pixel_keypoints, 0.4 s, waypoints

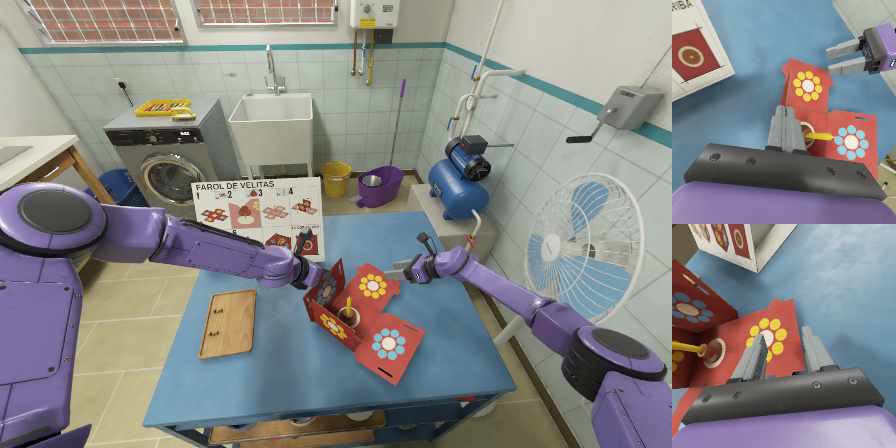R 184 150 835, -69 21 69, 60 -37 71, 50. L -29 138 731, 49 23 84, 78 31 -54, 1. Base. Camera 1518, 0 -74 -67

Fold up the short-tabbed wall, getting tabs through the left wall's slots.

R589565504551577504560561503 L463566500491573503487570496 B500500500
